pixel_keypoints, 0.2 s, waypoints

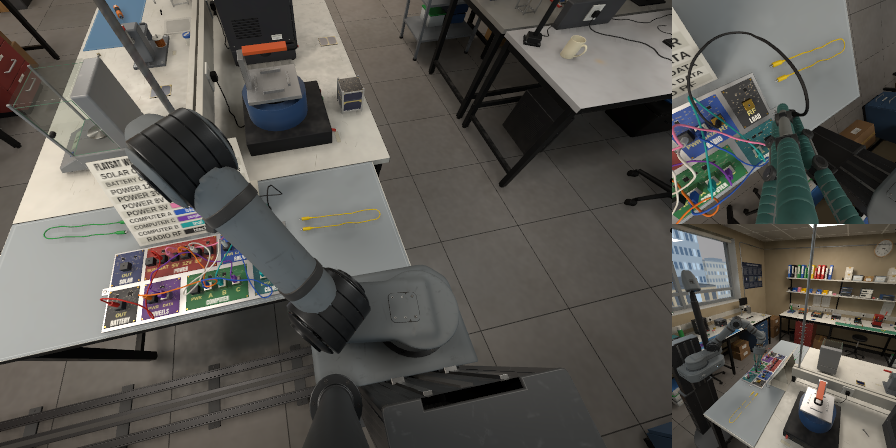R -202 -37 747, 40 26 88, 73 -67 -13, 16. Base. Camera 1708, 0 -46 -89

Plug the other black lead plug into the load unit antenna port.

R387456515420484504427475499 B500500500
